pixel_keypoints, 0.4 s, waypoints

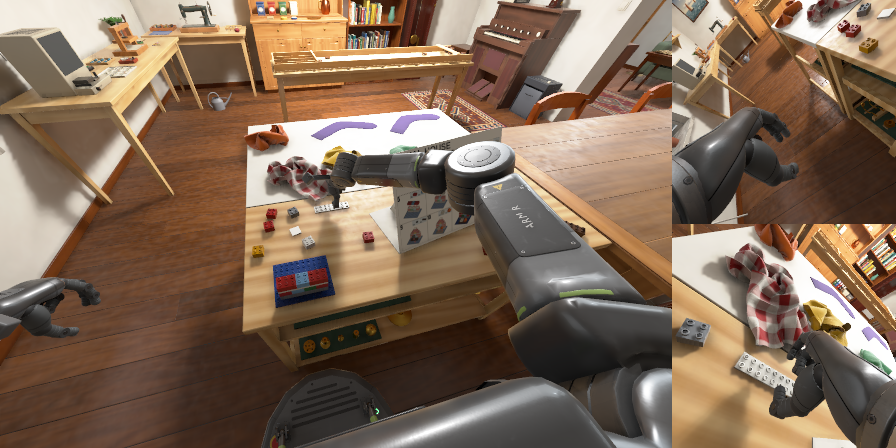R -12 -87 796, -1 66 75, -21 -74 64, 28, tips 16 17 107, 16 77 108, 6 44 74, -10 40 66, -22 39 59. L -503 178 440, -1 66 75, 14 75 -65, 42, tips 15 -18 124, 24 -75 125, 7 -75 126, -10 -41 66, -21 -39 60. Base. Head -13 46. Camera 587, 1 -66 -75

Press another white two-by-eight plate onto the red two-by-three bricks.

R495426517496472520494461510t500500499i500500500m500500500r500500501l500500500 L180593501t500500500i500499500m500500500r500500500l500500500 B500500500
